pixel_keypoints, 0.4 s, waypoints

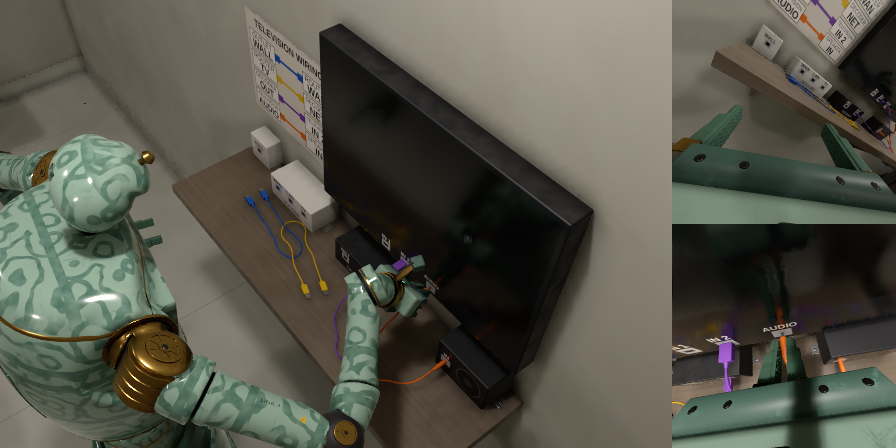R 180 142 1450, 59 10 80, 61 59 -53, 9. L -483 19 1811, 91 -27 32, 41 37 -84, 110. Base. Camera 2169, -1 -66 -75

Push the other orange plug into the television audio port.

R558594502584590501590600504 L272528500 B500500500
